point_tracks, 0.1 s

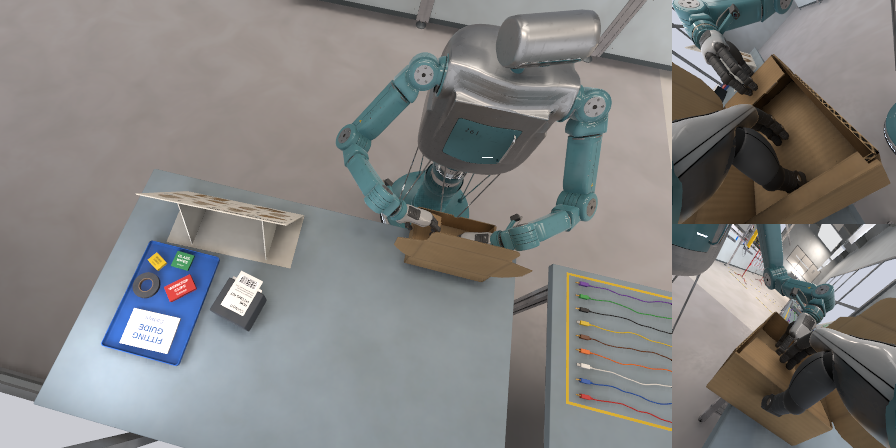R 273 16 1223, 24 45 86, 93 14 -34, 56, tips 15 12 124, 21 84 125, 4 82 125. L 424 84 1262, -4 41 91, 98 18 -4, 56, tips 15 -11 124, 21 -82 125, 4 -82 125. Base. Camera 2056, 3 -39 -92
0: (417.9, 209.9, 1.120)
1: (408.3, 226.1, 1.236)
2: (432.2, 229.6, 1.210)
3: (0.015, 0.012, 0.124)
4: (0.021, 0.084, 0.125)
5: (0.004, 0.082, 0.125)
10: (476.4, 234.5, 1.152)
11: (474.2, 250.4, 1.260)
12: (451.4, 246.3, 1.263)
13: (0.015, -0.011, 0.124)
14: (0.021, -0.082, 0.125)
15: (0.004, -0.082, 0.125)
base: (0.000, 0.000, 0.000)

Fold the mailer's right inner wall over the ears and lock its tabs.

0: (423.7, 215.4, 1.138)
1: (407.5, 228.9, 1.253)
2: (429.4, 233.9, 1.240)
3: (0.015, 0.015, 0.124)
4: (0.021, 0.081, 0.125)
5: (0.004, 0.079, 0.125)
10: (475.5, 235.3, 1.161)
11: (472.7, 250.6, 1.270)
12: (451.2, 246.7, 1.272)
13: (0.017, -0.015, 0.125)
14: (0.022, -0.082, 0.126)
